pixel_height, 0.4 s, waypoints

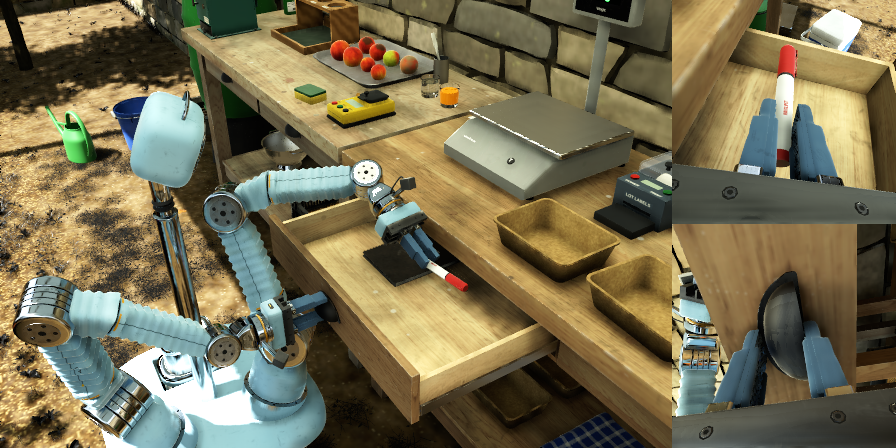R -81 858 1043, 88 0 47, 0 100 0, 33. L 144 761 1063, 51 43 -75, -83 1 -56, 16. Camera 906, -3 53 85, 100 6 0

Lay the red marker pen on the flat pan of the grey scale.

R348294050500500500467 L438199252497464493498
